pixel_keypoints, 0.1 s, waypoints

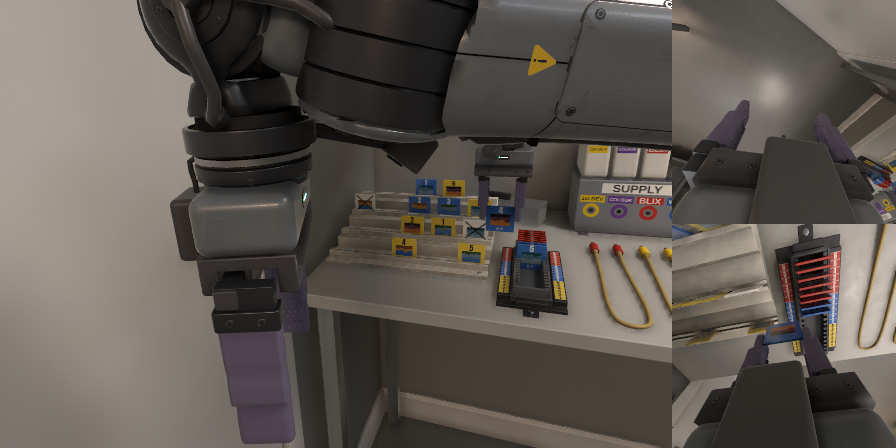R 304 -22 816, 6 94 34, 92 7 -38, 50. L -36 87 286, 6 94 34, 2 -34 94, 94. Base. Camera 397, -6 -94 -34

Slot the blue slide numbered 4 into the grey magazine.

R699412471674507472712512474 L421431499 B500500500
